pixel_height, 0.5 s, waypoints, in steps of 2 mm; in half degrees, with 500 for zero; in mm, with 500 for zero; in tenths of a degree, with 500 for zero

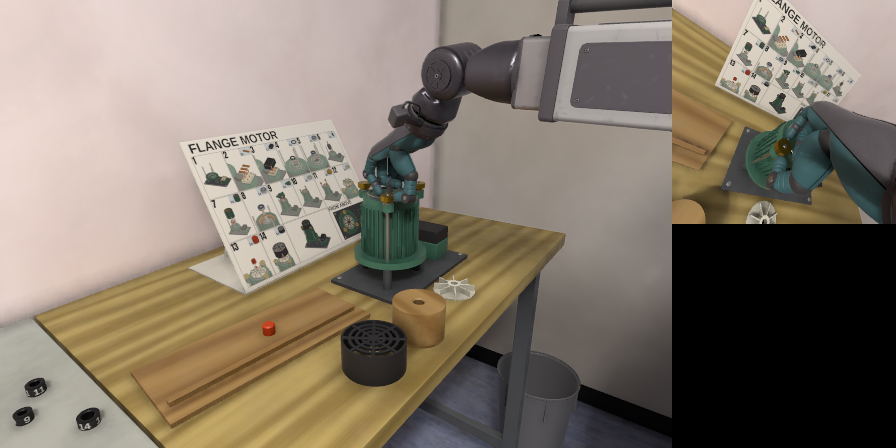R 81 204 691, -1 100 0, -56 0 83, 14, tips 17 24 104, 17 71 105, 6 36 87, -9 31 79, -19 33 70. Base. Camera 1194, -1 33 94, 100 4 0

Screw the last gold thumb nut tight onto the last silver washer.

R388201494500500500493t501505500i500496500m500501500r500500499l501500500 B500500500
